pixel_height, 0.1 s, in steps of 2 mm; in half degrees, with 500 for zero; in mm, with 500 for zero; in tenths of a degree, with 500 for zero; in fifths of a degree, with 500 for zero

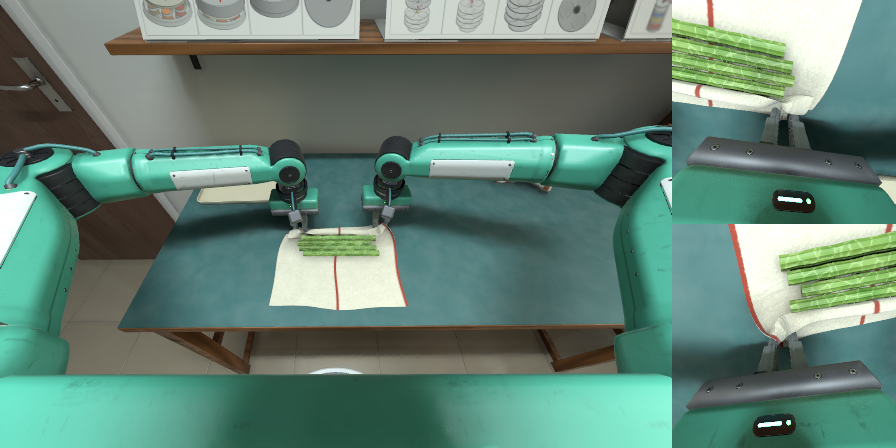R 119 498 416, 0 100 0, -100 0 -1, 16. L -96 498 404, 1 100 1, -100 1 -1, 15. Base. Head 0 50. Camera 1291, 0 77 64, 100 0 0

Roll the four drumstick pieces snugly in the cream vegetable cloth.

R377223396500500500497 L300226396500500500498 B500500500 E500499
